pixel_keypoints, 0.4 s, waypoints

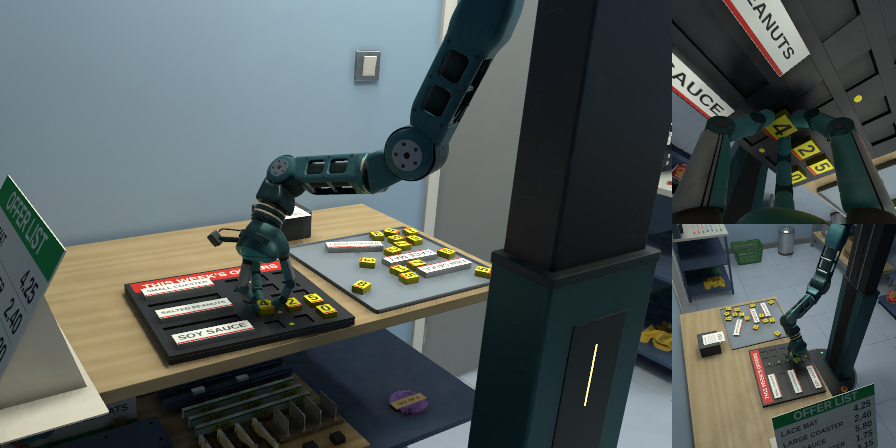R -139 147 1277, -3 95 30, 60 -22 77, 26, tips 0 -22 152, 16 9 151, -20 12 152. Base. Camera 1377, 5 -95 -32

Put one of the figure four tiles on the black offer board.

R425528503420621507430613498t499511495i497501499m511487493 B500500500
